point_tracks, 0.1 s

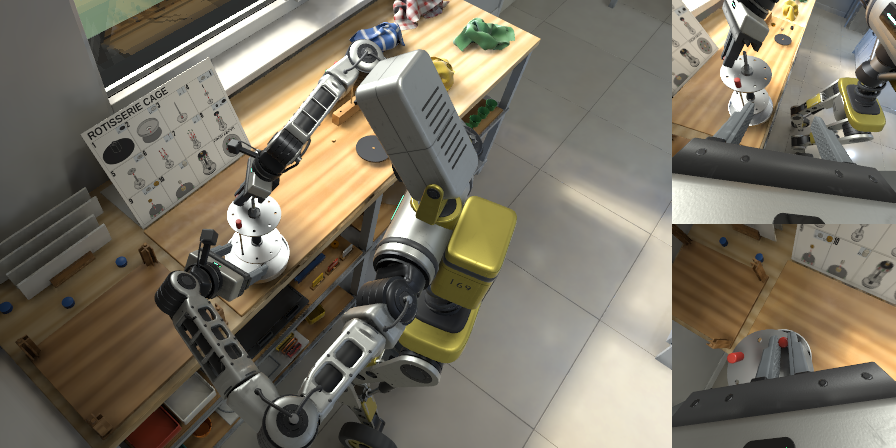R -229 -63 1308, -57 47 67, 0 -82 58, 12. L -187 73 1120, 40 -22 89, 85 47 -26, 80. Base. Camera 1276, 7 -58 -81
0: (263.3, 169.3, 1.228)
1: (238.1, 201.9, 1.299)
2: (239.5, 191.2, 1.318)
10: (208.0, 276.6, 1.013)
11: (263.4, 270.7, 1.107)
12: (224.0, 247.1, 1.133)
base: (0.000, 0.000, 0.000)

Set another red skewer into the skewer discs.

0: (263.4, 169.3, 1.228)
1: (237.9, 203.8, 1.295)
2: (239.7, 189.4, 1.321)
10: (207.9, 276.7, 1.013)
11: (263.3, 270.8, 1.107)
12: (223.9, 247.1, 1.133)
